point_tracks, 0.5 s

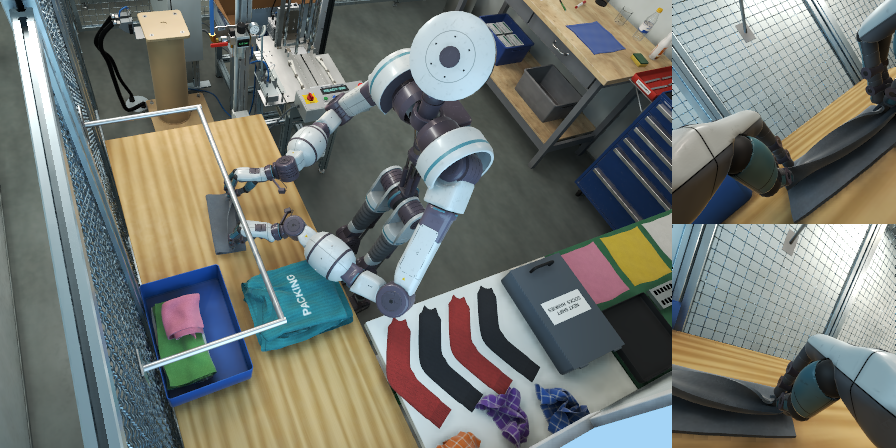R -423 -124 1930, -66 57 48, -74 -41 -53, 0, tips 19 47 153, 30 60 154, 6 65 156. L -383 64 1831, -67 45 59, 73 29 62, 0, tips 23 -47 153, 32 -66 156, 6 -62 153. Base. Camera 1669, 19 -54 -82
0: (247.1, 173.7, 1.872)
1: (232.0, 193.3, 1.936)
2: (227.8, 191.1, 1.925)
3: (0.019, 0.047, 0.153)
4: (0.030, 0.060, 0.154)
5: (0.006, 0.065, 0.156)
10: (252.6, 225.6, 1.761)
11: (236.8, 240.4, 1.837)
12: (232.3, 239.0, 1.825)
13: (0.023, -0.047, 0.153)
14: (0.032, -0.066, 0.156)
15: (0.006, -0.062, 0.153)
base: (0.000, 0.000, 0.000)

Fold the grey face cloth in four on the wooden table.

0: (247.4, 174.0, 1.874)
1: (232.3, 193.5, 1.938)
2: (228.1, 191.3, 1.927)
3: (0.025, 0.080, 0.138)
4: (0.028, 0.041, 0.145)
5: (0.007, 0.052, 0.149)
10: (252.8, 226.0, 1.762)
11: (237.0, 240.8, 1.838)
12: (232.5, 239.4, 1.826)
13: (0.026, -0.080, 0.139)
14: (0.029, -0.041, 0.144)
15: (0.006, -0.056, 0.149)
